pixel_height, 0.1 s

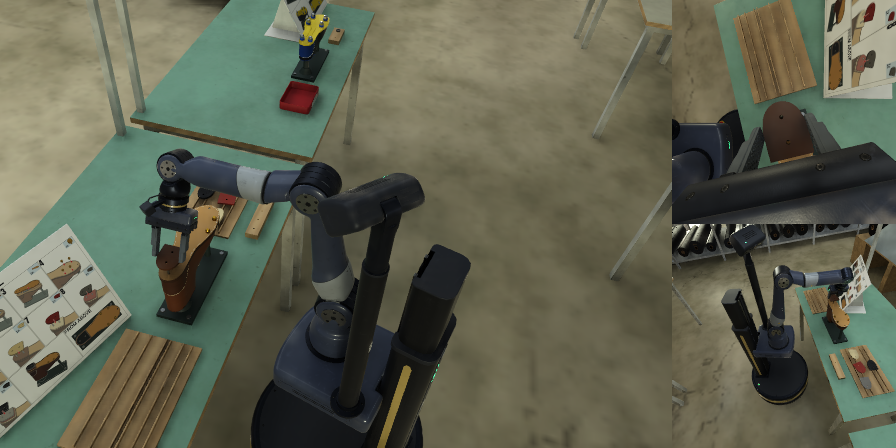R -314 1085 916, -10 90 -43, -97 0 24, 58. Base. Camera 1318, 6 72 69, 100 -8 0

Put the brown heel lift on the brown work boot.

R169255227501500501494 B500500500
